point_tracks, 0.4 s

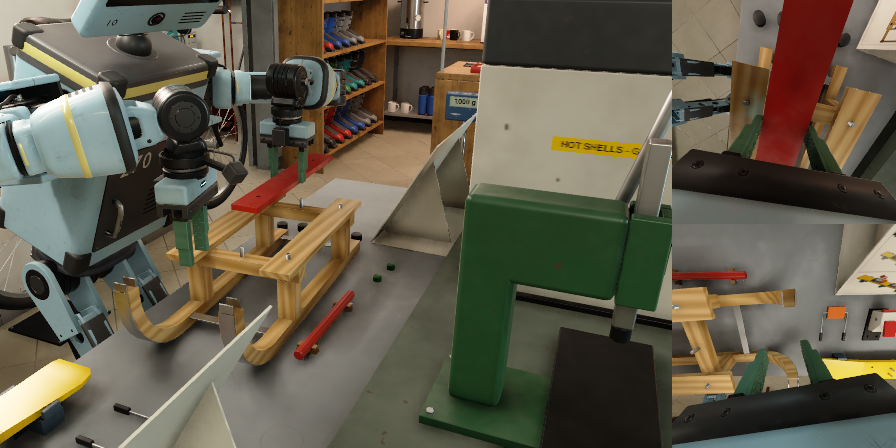R -213 39 917, 0 92 38, -19 38 -91, 46. L -106 -109 1358, -2 93 38, 93 15 -33, 57. Base. Camera 1436, 1 -93 -38
0: (185.4, 172.7, 0.871)
1: (201.7, 240.3, 0.947)
2: (184.1, 258.3, 0.887)
10: (286.4, 120.9, 1.313)
11: (303.1, 176.4, 1.346)
12: (271.6, 172.1, 1.371)
base: (0.000, 0.000, 0.000)

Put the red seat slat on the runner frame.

0: (185.2, 173.1, 0.871)
1: (201.6, 240.6, 0.947)
2: (183.9, 258.7, 0.887)
10: (274.4, 131.3, 1.220)
11: (290.7, 190.3, 1.253)
12: (261.3, 186.3, 1.275)
